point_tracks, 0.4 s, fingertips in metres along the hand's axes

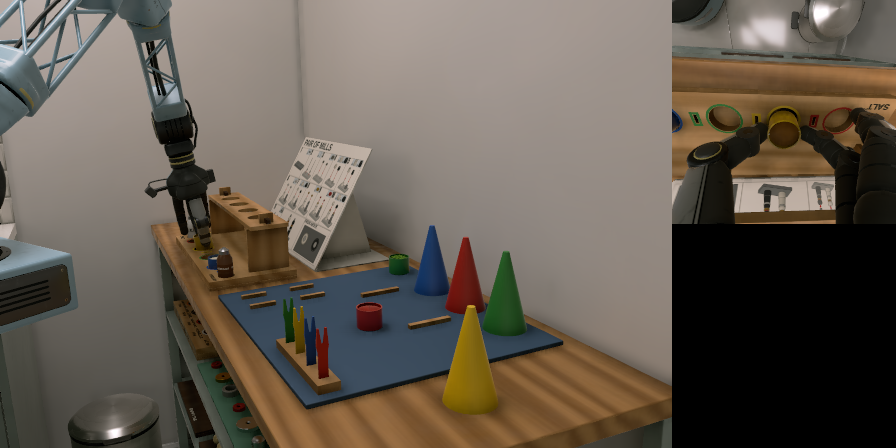R -332 25 1547, 18 93 32, -38 -24 89, 39, tips 0 -32 176, 30 95 176, 0 30 178, -30 94 176. Base. Camera 411, -4 -97 -22
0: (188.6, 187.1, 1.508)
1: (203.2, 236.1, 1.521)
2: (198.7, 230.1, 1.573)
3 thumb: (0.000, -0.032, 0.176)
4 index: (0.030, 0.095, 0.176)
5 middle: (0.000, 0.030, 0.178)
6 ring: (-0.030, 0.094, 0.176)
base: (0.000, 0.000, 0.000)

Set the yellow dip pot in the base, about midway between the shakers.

0: (192.5, 187.7, 1.513)
1: (201.5, 236.9, 1.527)
2: (198.3, 232.4, 1.567)
3 thumb: (0.000, -0.024, 0.174)
5 middle: (0.000, 0.016, 0.174)
